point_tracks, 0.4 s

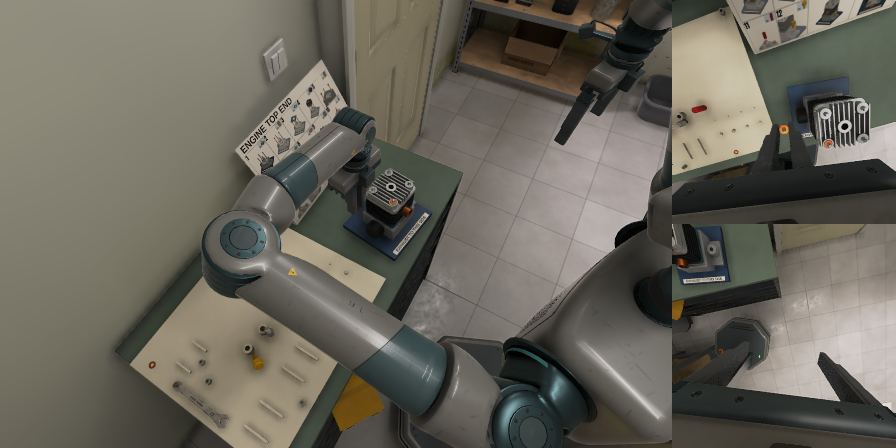R 566 -233 870, 7 52 85, 78 -56 27, 128. L 50 -46 937, 6 52 85, 65 -67 36, 17. Base. Camera 988, -6 -51 -86
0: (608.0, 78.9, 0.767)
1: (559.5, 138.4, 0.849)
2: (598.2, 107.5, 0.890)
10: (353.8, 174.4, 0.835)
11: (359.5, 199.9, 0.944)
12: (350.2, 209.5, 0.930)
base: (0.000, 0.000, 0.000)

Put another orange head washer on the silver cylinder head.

0: (608.2, 78.8, 0.768)
1: (559.6, 138.3, 0.850)
2: (598.3, 107.5, 0.890)
10: (380.8, 136.0, 0.856)
11: (381.4, 167.0, 0.962)
12: (376.6, 171.9, 0.955)
